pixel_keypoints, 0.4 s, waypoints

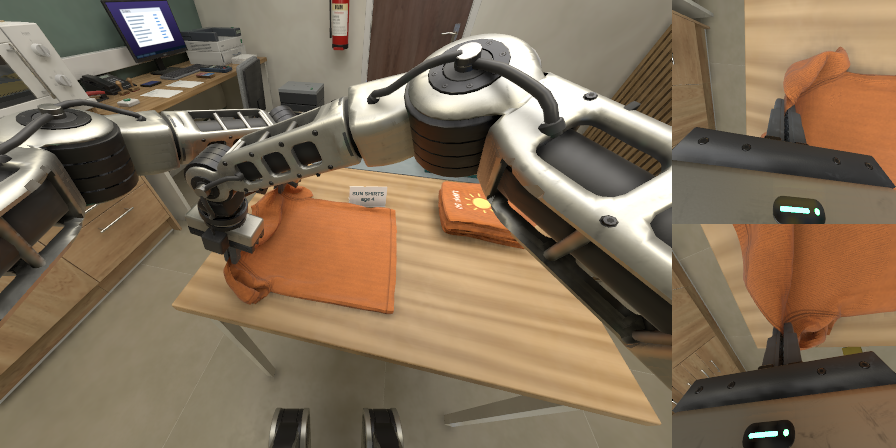R -209 65 453, -24 64 73, 94 33 3, 3. L -156 -100 616, -28 42 87, 87 50 4, 3. Base. Head 0 46. Camera 452, 0 -70 -72

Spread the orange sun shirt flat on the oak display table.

R390489505392545504400549504 L445402504444447503440443503 B500500500 E500499
